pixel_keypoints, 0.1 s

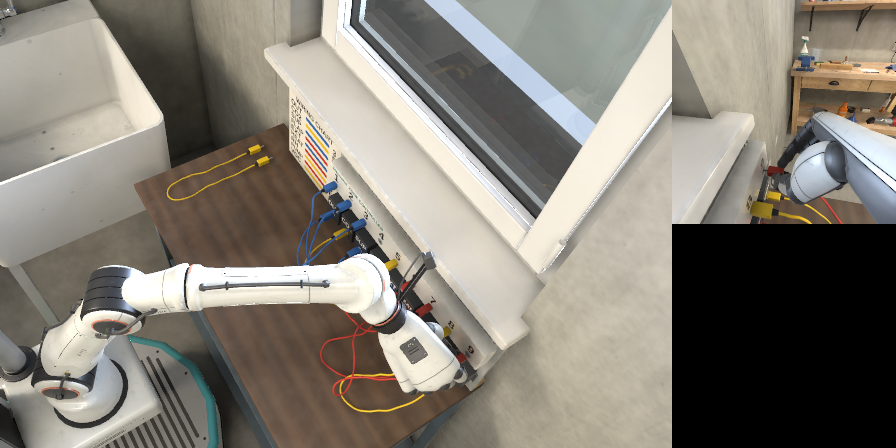R 225 262 1109, 45 29 85, 41 77 -48, 1, tips 22 51 176, 23 82 177, 10 64 89, -15 61 79, -31 59 72. Base. Camera 1248, 7 -55 -83

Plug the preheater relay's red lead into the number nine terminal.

R598692502615697501619707503t502517495i503483494m500500500r500500500l501500501 B500500500
